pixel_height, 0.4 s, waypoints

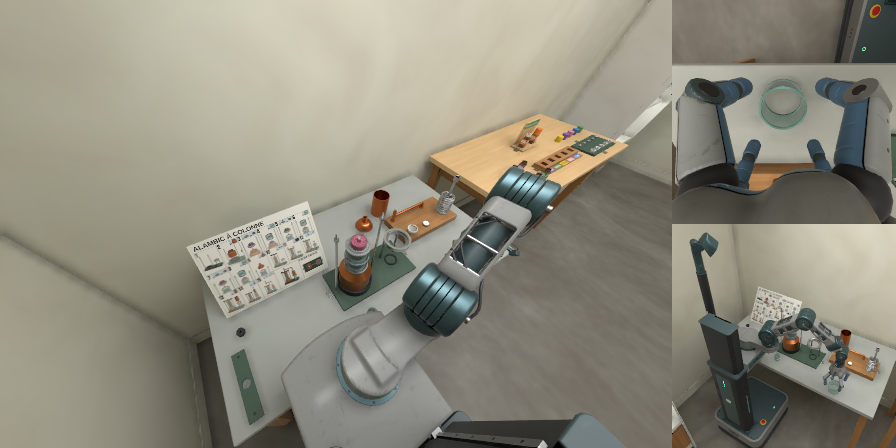R 536 746 499, 0 100 0, -97 0 25, 112, tips 0 -66 157, 65 0 157, 0 65 158, -65 0 157. Base. Camera 837, 0 75 67, 100 0 0

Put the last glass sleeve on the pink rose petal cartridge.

R466259053500500500491t500506500i494500500m500495500r506500500
